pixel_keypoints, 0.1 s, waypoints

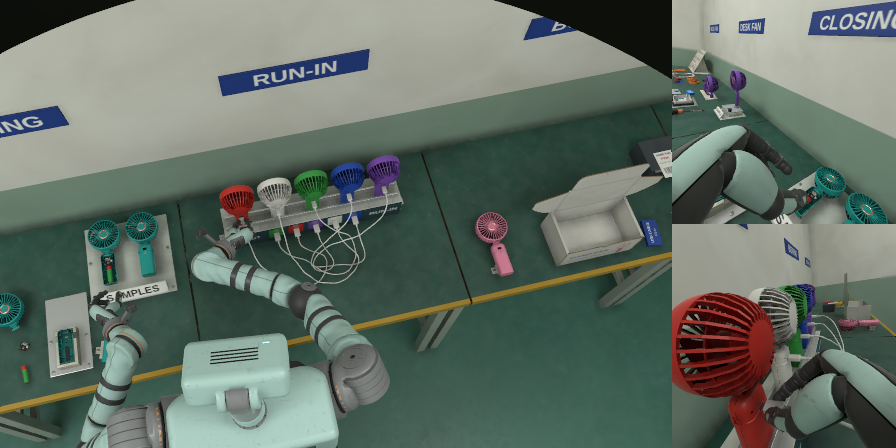R -265 -6 1884, -13 -50 86, 98 -18 4, 1, tips 12 30 104, 13 49 106, 5 38 53. L -566 177 1678, 6 -51 86, 100 7 -2, 11, tips 13 -23 104, 13 -56 106, 5 -36 62. Base. Camera 1894, 2 -41 -91

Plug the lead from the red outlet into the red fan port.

R406530504403493501408492501t505522491i505475488m500500501 L259647501284603501269602501t500500500i500500499m500500500 B500501500
